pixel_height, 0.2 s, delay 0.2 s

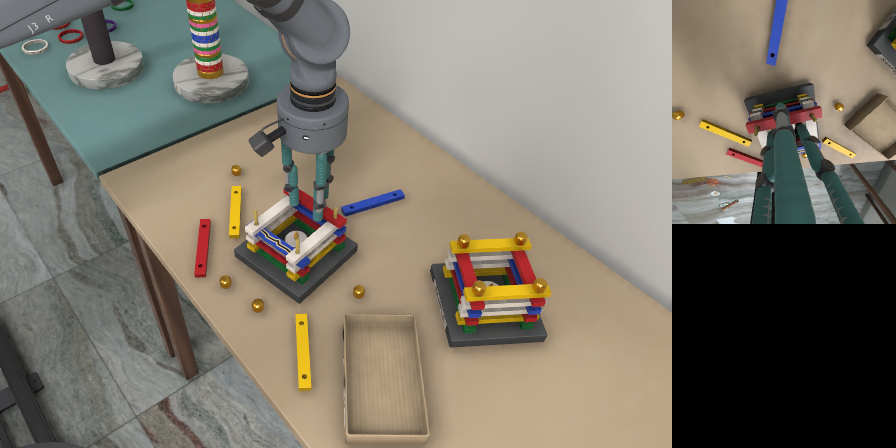R -14 660 671, 0 100 0, 99 0 -17, 43. Camera 760, 3 73 68, 100 -4 0

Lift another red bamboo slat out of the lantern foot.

R311202095500500500500
